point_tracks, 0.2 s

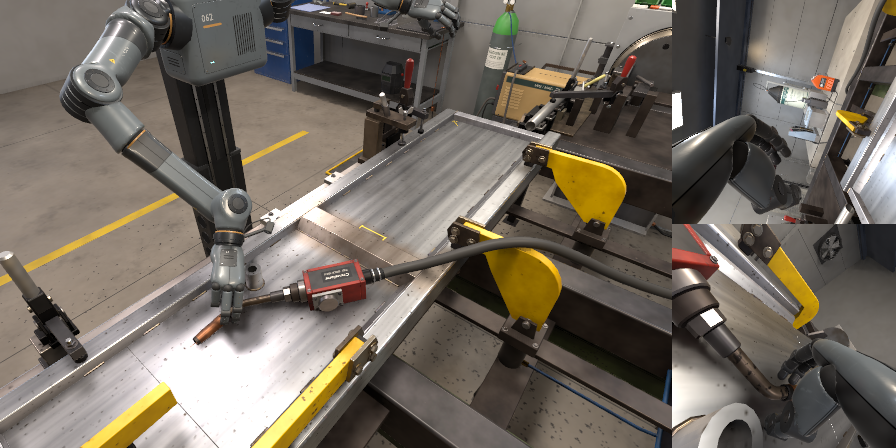R -229 182 842, -21 88 42, 21 46 -86, 49, tips 17 13 123, 26 77 125, 6 81 124, -13 40 66. L 340 -594 1209, 69 40 60, -61 -11 78, 38, tips 17 -20 124, 26 -74 125, 6 -74 124, -15 -75 121. Camera 787, 1 -78 -63
0: (235.0, 260.4, 0.791)
1: (229.7, 296.8, 0.872)
2: (229.0, 317.5, 0.813)
3: (0.017, 0.013, 0.123)
4: (0.026, 0.077, 0.125)
5: (0.006, 0.081, 0.124)
6: (-0.013, 0.040, 0.066)
10: (422.5, 3.9, 1.137)
11: (436.4, 34.9, 1.231)
12: (451.9, 29.8, 1.186)
13: (0.017, -0.020, 0.124)
14: (0.026, -0.074, 0.125)
15: (0.006, -0.074, 0.124)
16: (-0.015, -0.075, 0.121)

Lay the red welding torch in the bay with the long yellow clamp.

0: (235.2, 261.0, 0.794)
1: (230.0, 297.6, 0.874)
2: (229.4, 317.5, 0.817)
3: (0.019, 0.013, 0.124)
5: (0.006, 0.075, 0.125)
6: (-0.013, 0.041, 0.066)
10: (422.5, 3.8, 1.137)
11: (436.4, 34.8, 1.231)
12: (452.0, 29.7, 1.186)
16: (-0.015, -0.074, 0.121)
